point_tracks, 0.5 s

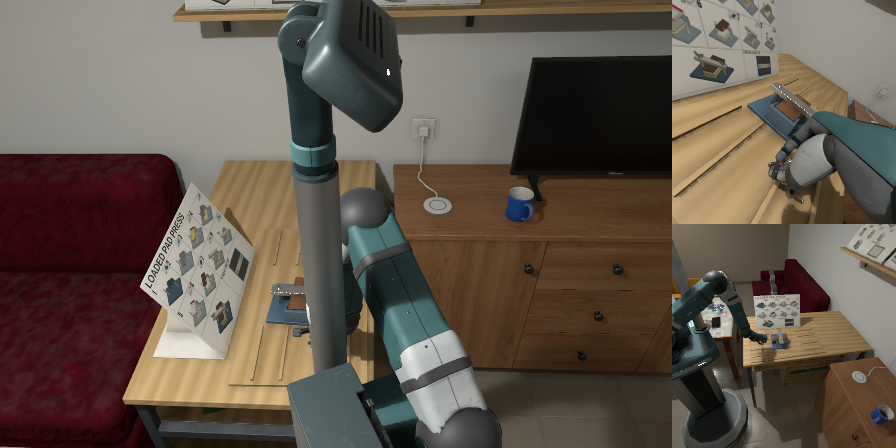R -58 289 1304, -21 78 59, -10 -62 78, 2, tips 15 34 124, 16 57 125, 7 44 63. Base. Camera 1099, -4 -78 -63
0: (321.2, 305.2, 1.233)
1: (312.4, 341.5, 1.295)
2: (311.8, 334.5, 1.313)
3: (0.015, 0.034, 0.124)
4: (0.016, 0.057, 0.125)
5: (0.007, 0.044, 0.063)
base: (0.000, 0.000, 0.000)

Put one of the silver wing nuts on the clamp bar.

0: (324.2, 273.3, 1.231)
1: (313.8, 309.9, 1.296)
2: (313.8, 303.9, 1.312)
3: (0.016, 0.047, 0.119)
4: (0.018, 0.045, 0.121)
5: (0.006, 0.044, 0.063)
